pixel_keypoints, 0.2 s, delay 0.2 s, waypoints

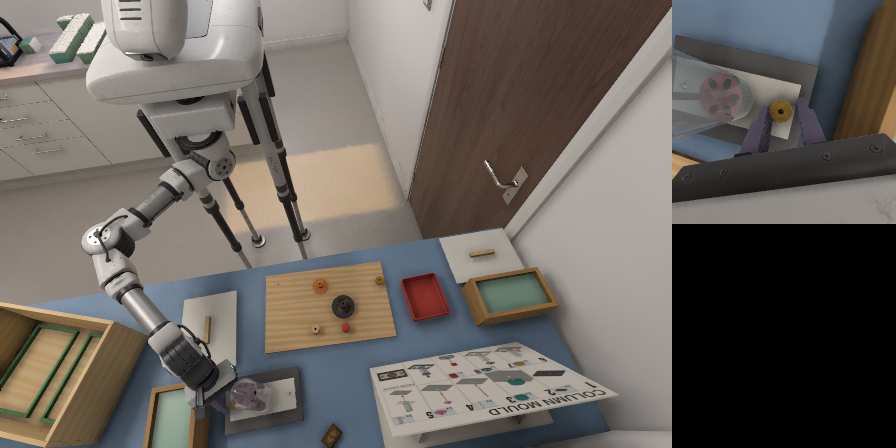R -265 457 785, 30 78 55, -82 51 -28, 32. Base. Camera 932, -5 -55 -83

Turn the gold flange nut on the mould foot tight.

R375724506407751504392768506 B500500500
